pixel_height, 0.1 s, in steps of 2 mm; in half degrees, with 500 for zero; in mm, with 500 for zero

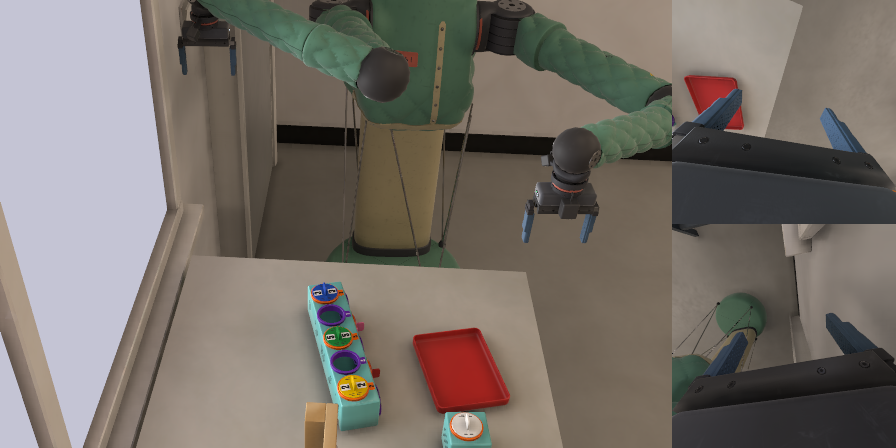R -295 939 1817, 0 100 0, -100 0 -2, 110. L 477 1020 1276, 0 100 0, 100 0 2, 110. Camera 2102, 2 62 79, 100 -3 0

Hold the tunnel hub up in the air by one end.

R208069581 L554235541500500500460
